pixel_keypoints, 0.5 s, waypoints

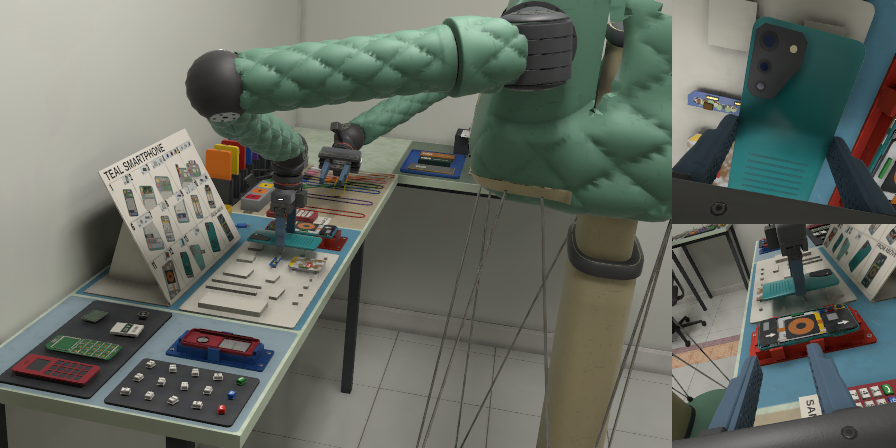R -12 -118 2150, -24 61 -76, -97 -14 19, 40. L -119 28 1912, -5 94 33, 22 -31 93, 77. Base. Camera 723, 7 -94 -33

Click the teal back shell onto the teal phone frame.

R505396500506435500484430500 L468424554470486549461502556 B500500500
